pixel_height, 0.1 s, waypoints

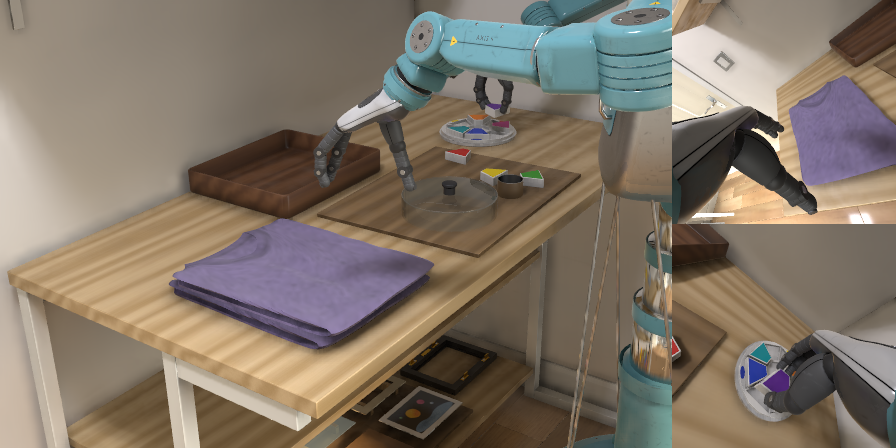R 328 612 2009, -1 100 0, -67 0 75, 36, tips 15 20 124, 21 70 125, 4 71 125. L 27 464 1201, 0 100 0, 94 0 -33, 96, tips 15 12 123, 21 -106 124, 4 -106 125. Base. Camera 698, -1 40 91, 100 4 0

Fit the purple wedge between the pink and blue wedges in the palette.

R492108074500512499486t501516497i500490497m500494498 L367178234 B500500500
